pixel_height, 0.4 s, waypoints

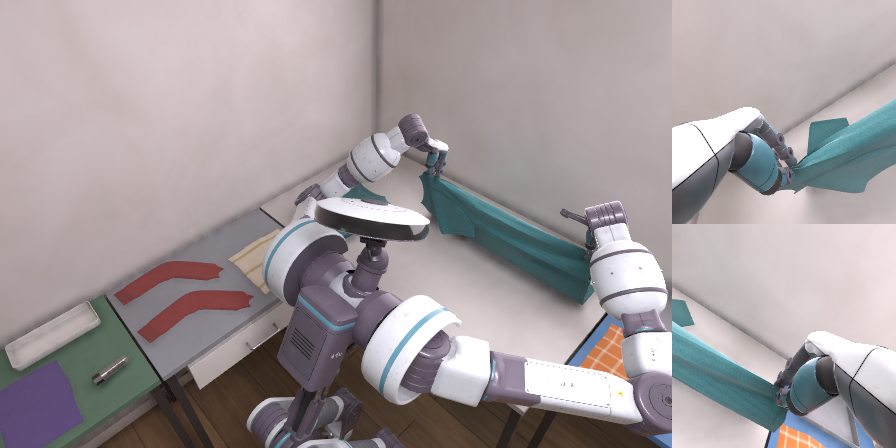R 720 1024 974, 1 100 1, 74 -1 67, 0, tips 22 46 154, 32 63 155, 6 62 153. L 317 1020 1417, 0 100 1, -74 1 -67, 1, tips 23 -42 154, 36 -61 154, 6 -65 155. Base. Camera 1292, -3 66 75, 100 5 0

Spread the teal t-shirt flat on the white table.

R592250273500500500500t502527489i497481492m500494497 L434170276500500500499t501471489i493515493m500509496
